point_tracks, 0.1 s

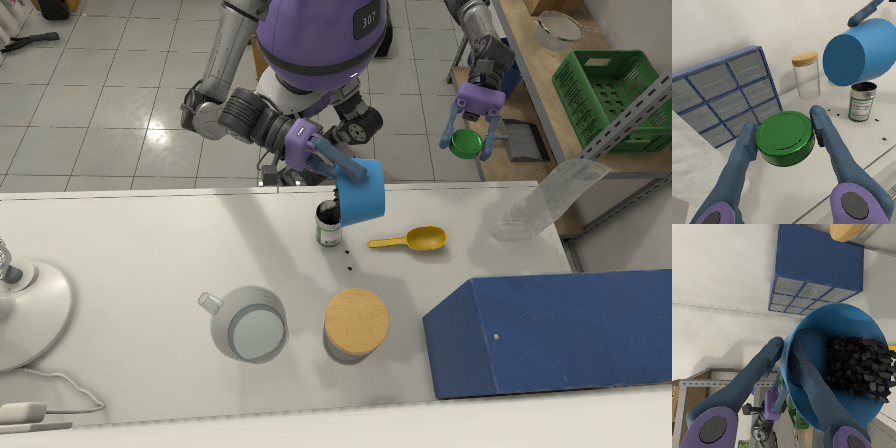R 33 -78 591, 88 47 -4, -13 31 94, 3. L 248 -150 697, -33 91 -25, -94 -32 10, 63. Camera 742, 5 -45 -89
0: (290.5, 140.9, 0.596)
1: (356.5, 172.1, 0.581)
2: (354.0, 178.3, 0.602)
10: (479.6, 93.0, 0.726)
11: (443.7, 138.2, 0.701)
12: (486.1, 151.0, 0.692)

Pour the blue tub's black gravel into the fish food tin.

0: (290.9, 142.1, 0.592)
1: (357.0, 174.6, 0.580)
2: (354.7, 179.6, 0.599)
10: (479.6, 93.0, 0.726)
11: (446.1, 138.9, 0.701)
12: (483.7, 150.3, 0.693)
